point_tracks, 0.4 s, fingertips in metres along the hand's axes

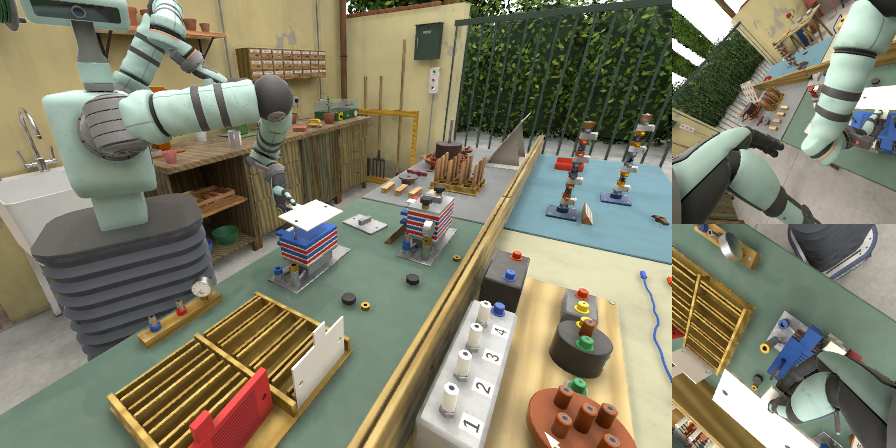R -118 -51 865, 65 40 -65, -9 88 46, 0, tips 13 34 104, 18 46 105, 4 46 106. L -317 -319 874, 1 90 44, -86 24 -46, 81, tips 13 10 103, 18 -89 104, 3 -90 105. Base. Camera 537, -3 -90 -44
0: (269.8, 189.9, 0.943)
1: (292.2, 201.0, 0.860)
2: (292.1, 207.6, 0.869)
3 thumb: (0.013, 0.034, 0.104)
4 index: (0.018, 0.046, 0.105)
5 middle: (0.004, 0.046, 0.106)
10: (213.0, 59.5, 0.820)
11: (201.9, 109.5, 0.850)
12: (239.0, 106.9, 0.897)
13 thumb: (0.013, 0.010, 0.103)
14 index: (0.018, -0.089, 0.104)
15 middle: (0.003, -0.090, 0.105)
base: (0.000, 0.000, 0.000)

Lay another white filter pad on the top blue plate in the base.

0: (268.9, 193.2, 1.012)
1: (288.6, 197.8, 0.922)
2: (289.3, 204.3, 0.929)
3 thumb: (0.012, 0.043, 0.102)
4 index: (0.018, 0.041, 0.103)
5 middle: (0.004, 0.042, 0.104)
10: (212.7, 59.5, 0.822)
11: (201.7, 109.3, 0.852)
12: (238.7, 106.8, 0.898)
